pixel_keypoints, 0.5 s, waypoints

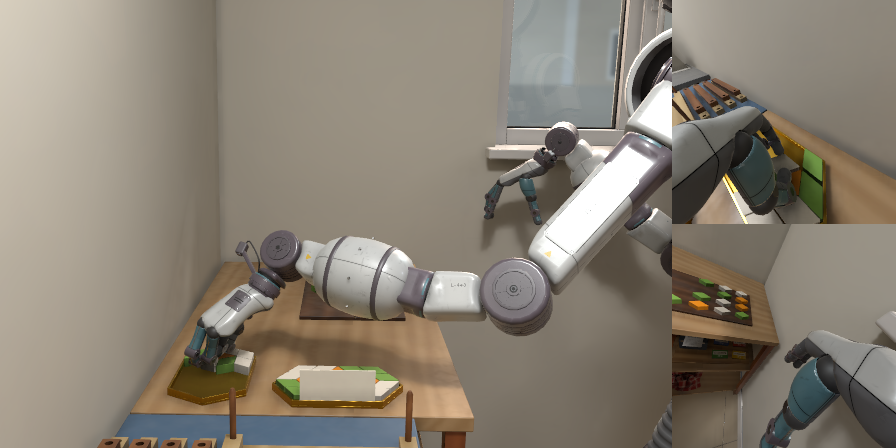R 497 -22 2056, -1 98 20, -83 -12 55, 119, tips 21 -14 152, 30 130 154, 6 130 155. L -245 265 1409, -33 87 38, 50 -18 85, 13, tips 24 -34 133, 26 -80 135, 9 -55 80. Base. Camera 1384, 1 -98 -20

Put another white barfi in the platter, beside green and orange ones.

R677424500698491500651482500t500500500 L389624500379695502366706498t500501500i500499500m500500500 B500500500
